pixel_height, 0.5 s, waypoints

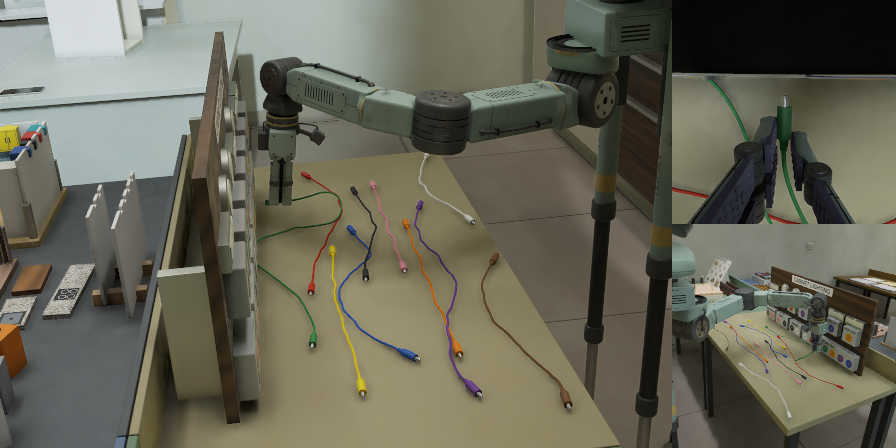R -158 659 1638, -12 99 -1, -10 0 100, 11. Base. Camera 723, -3 41 91, 100 7 0

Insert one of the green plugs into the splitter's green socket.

R275194064501499500489 B500500500
